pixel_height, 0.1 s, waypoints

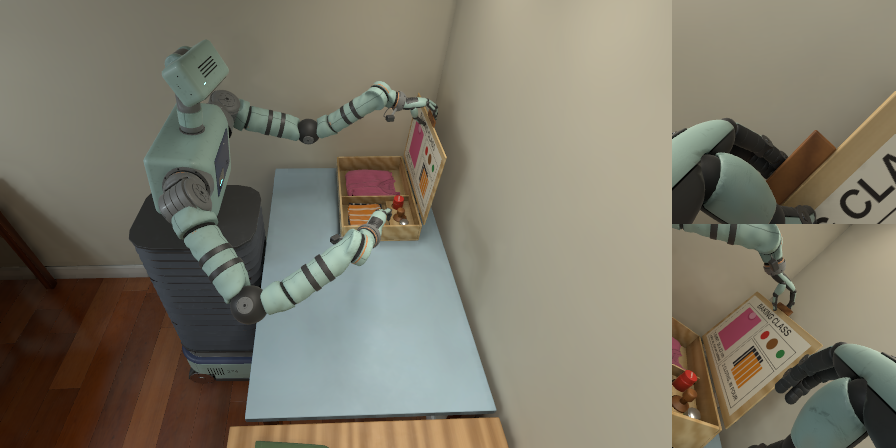R 144 776 790, 31 81 50, 42 -58 69, 48, tips 12 9 104, 18 69 105, 4 69 106. L 334 667 1210, 59 81 3, -80 59 -5, 25, tips 13 -21 104, 18 -59 105, 4 -58 105. Base. Camera 1042, 1 70 72, 100 -2 0

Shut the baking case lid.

R380225267499501500501t500500500i500499500m499499500 L423119376500500500494t500495499i500504499m500501500 B500500500
